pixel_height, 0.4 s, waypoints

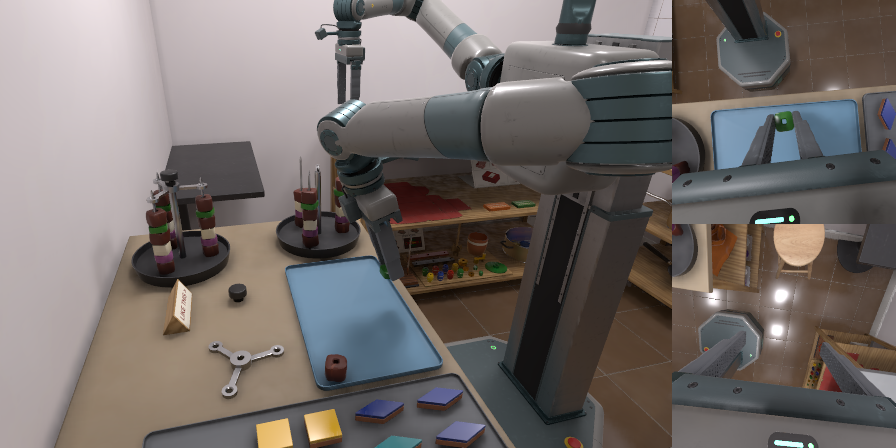R 37 260 1332, 0 100 0, -25 0 97, 128. L 98 405 655, 31 95 10, 30 0 -95, 30. Base. Camera 496, 0 44 90, 100 -1 0

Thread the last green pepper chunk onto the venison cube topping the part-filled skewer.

R347103237500500500500 L365206163500487500497 B500500500
